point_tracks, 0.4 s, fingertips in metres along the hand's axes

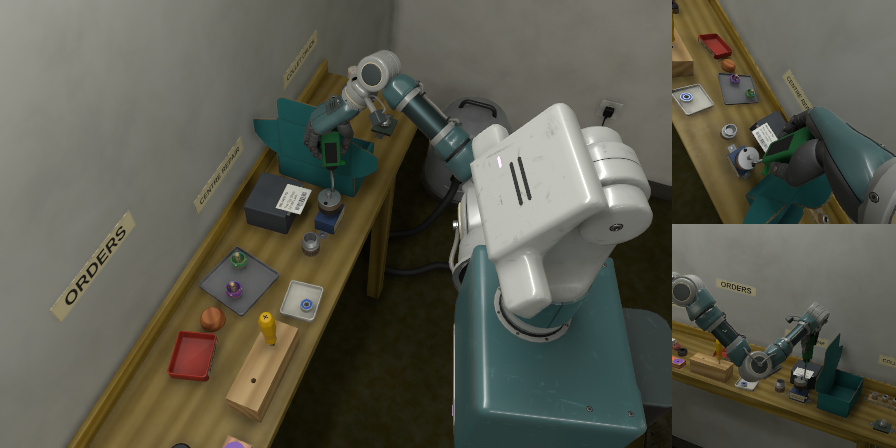R -11 -161 1274, 3 58 82, -99 12 -5, 35, tips 15 22 124, 21 73 125, 4 72 125, -12 72 122, -28 69 109. Base. Camera 1185, 0 -59 -81
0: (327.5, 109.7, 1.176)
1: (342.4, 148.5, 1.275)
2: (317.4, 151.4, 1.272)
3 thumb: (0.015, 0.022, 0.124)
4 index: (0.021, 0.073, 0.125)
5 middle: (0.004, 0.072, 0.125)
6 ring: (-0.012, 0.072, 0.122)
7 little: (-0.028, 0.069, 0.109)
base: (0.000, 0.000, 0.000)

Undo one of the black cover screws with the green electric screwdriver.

0: (329.3, 106.3, 1.149)
1: (340.9, 146.5, 1.248)
2: (322.3, 148.7, 1.246)
3 thumb: (0.018, 0.065, 0.105)
4 index: (0.020, 0.047, 0.117)
5 middle: (0.005, 0.056, 0.119)
6 ring: (-0.012, 0.066, 0.120)
7 little: (-0.028, 0.068, 0.109)
